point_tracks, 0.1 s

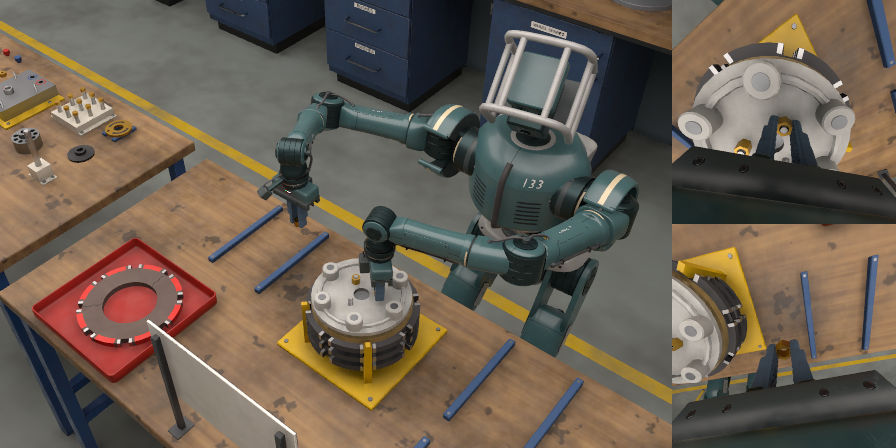R -92 -10 1874, 3 74 68, -77 -41 49, 18. L 99 155 1763, 3 74 67, 6 67 -74, 18. Base. Camera 1490, -3 -74 -68
0: (293.8, 180.9, 1.793)
1: (303.1, 222.1, 1.865)
2: (291.4, 215.7, 1.883)
10: (378.6, 253.0, 1.683)
11: (378.9, 296.5, 1.749)
12: (377.2, 284.3, 1.777)
base: (0.000, 0.000, 0.000)

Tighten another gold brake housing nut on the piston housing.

0: (293.7, 181.0, 1.793)
1: (300.4, 220.7, 1.869)
2: (293.8, 217.1, 1.879)
10: (378.3, 253.1, 1.684)
11: (376.4, 293.4, 1.758)
12: (379.6, 287.4, 1.771)
